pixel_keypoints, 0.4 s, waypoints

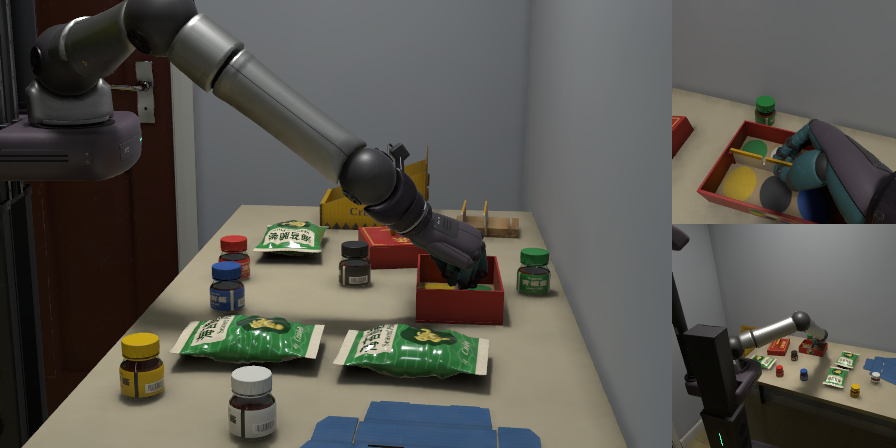R 182 81 1414, 12 74 66, 98 2 -20, 0, tips 15 38 124, 24 51 126, 6 53 125, -10 42 56, -22 42 51. Base. Camera 458, 0 -97 -24

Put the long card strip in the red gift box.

R618483499614573499628574499t500498500i501504501m500502500r500500500l501499501 B500499500
